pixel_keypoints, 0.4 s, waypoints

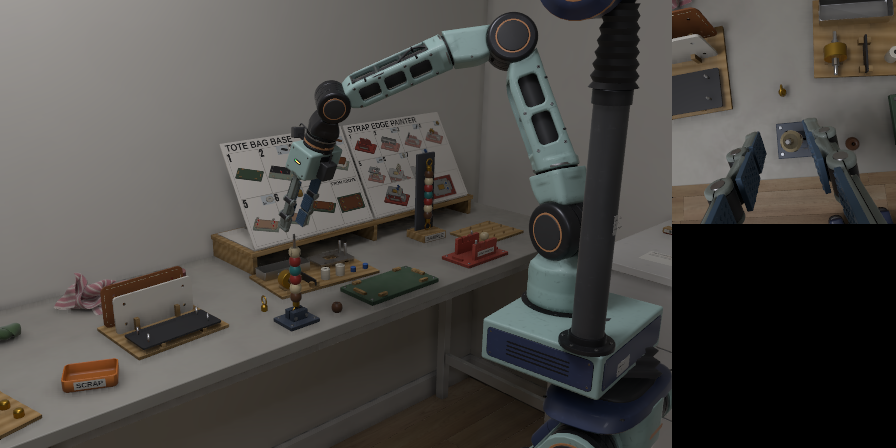R -89 -12 1496, -29 80 52, 66 -22 71, 40. Base. Camera 677, -1 -95 -30

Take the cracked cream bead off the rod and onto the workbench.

R474461514449534513468524513
